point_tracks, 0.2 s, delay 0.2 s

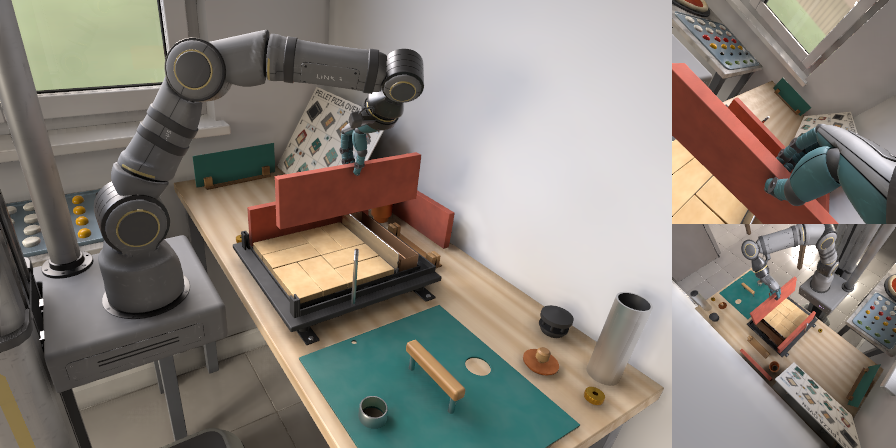R 34 -109 879, -4 88 48, -49 -43 76, 13, tips 13 27 105, 18 52 106, 4 53 105. Base. Camera 601, 4 -88 -48
0: (356.7, 103.3, 0.822)
1: (357.2, 169.0, 0.867)
2: (348.2, 163.1, 0.892)
3: (0.013, 0.027, 0.105)
4: (0.018, 0.052, 0.106)
5: (0.004, 0.053, 0.105)
base: (0.000, 0.000, 0.000)

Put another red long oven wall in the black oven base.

0: (386.3, 119.0, 0.768)
1: (383.3, 186.9, 0.817)
2: (376.9, 182.8, 0.832)
3: (0.014, 0.042, 0.100)
4: (0.017, 0.042, 0.102)
5: (0.004, 0.048, 0.103)
